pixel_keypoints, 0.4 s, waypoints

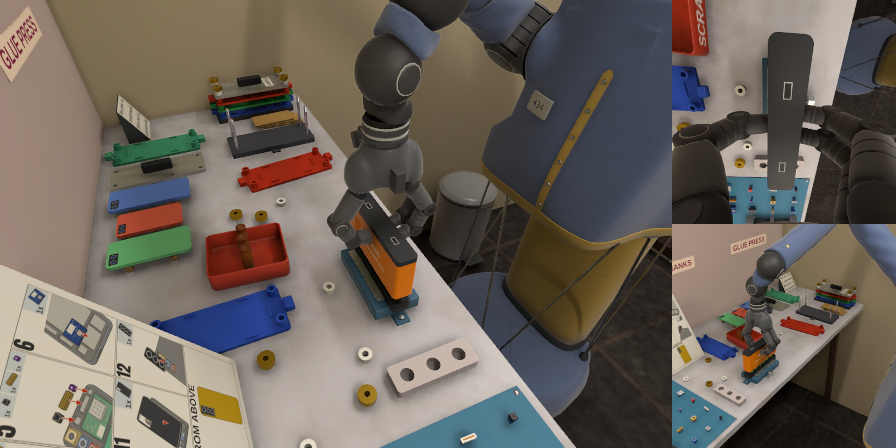R 70 21 617, 4 75 66, 93 -27 25, 28, tips 0 -26 157, 15 24 160, -15 25 160. Camera 530, -2 -75 -66

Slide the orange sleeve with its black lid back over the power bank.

R545443525533537525551528519t500516493i500486495m500486495
